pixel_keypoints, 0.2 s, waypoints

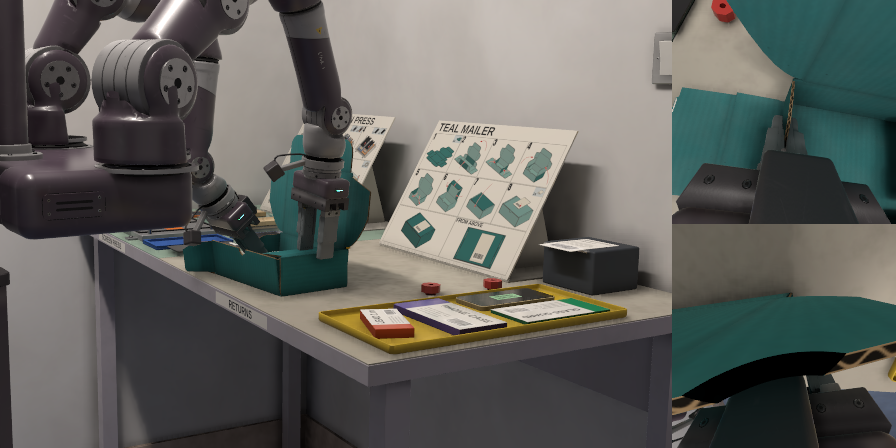R -35 38 1567, -9 97 24, 61 25 -75, 44. L -142 60 1742, 50 73 48, 59 12 -80, 6. Base. Camera 352, 1 -99 -15

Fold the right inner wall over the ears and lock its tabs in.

R485430500466527501491543499 L388477500426549501421547499 B500500500
